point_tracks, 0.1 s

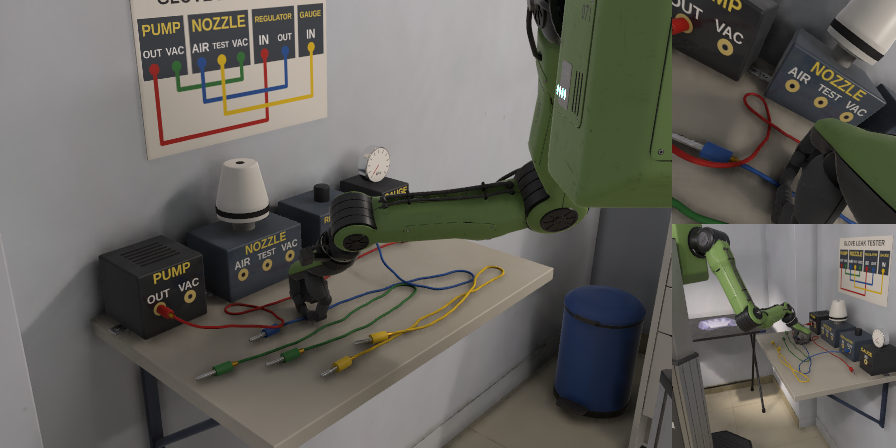R -44 157 1152, 1 95 32, -57 -26 78, 0, tips 17 38 107, 19 51 108, 7 44 66, -10 41 59. Base. Camera 570, -1 -93 -37
0: (306.5, 250.1, 1.113)
1: (311.8, 320.4, 1.144)
2: (305.3, 315.9, 1.160)
3: (0.017, 0.038, 0.107)
4: (0.019, 0.051, 0.108)
5: (0.007, 0.044, 0.066)
6: (-0.010, 0.041, 0.059)
base: (0.000, 0.000, 0.000)

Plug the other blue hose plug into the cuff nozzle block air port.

0: (317.1, 243.2, 1.134)
1: (314.6, 312.5, 1.165)
2: (308.5, 307.6, 1.180)
3: (0.018, 0.046, 0.102)
4: (0.021, 0.044, 0.103)
5: (0.007, 0.044, 0.064)
6: (-0.010, 0.042, 0.057)
